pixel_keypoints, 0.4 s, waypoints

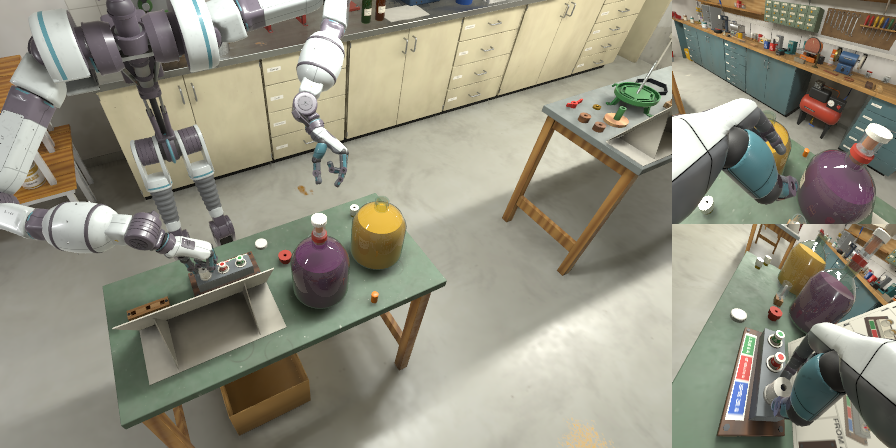R -431 147 1335, -3 67 74, 99 -7 10, 15, tips 21 33 153, 23 81 155, 9 55 79. L -24 -142 1327, -14 98 10, -98 -15 13, 23, tips 21 -27 154, 22 -88 155, 8 -54 93. Base. Camera 1185, 1 -68 -74

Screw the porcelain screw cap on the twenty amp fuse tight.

R359530501365563504370567496t502517496i502484496m500500500 L497377500484432501499434500t500500500i500500500m500500500 B500500500
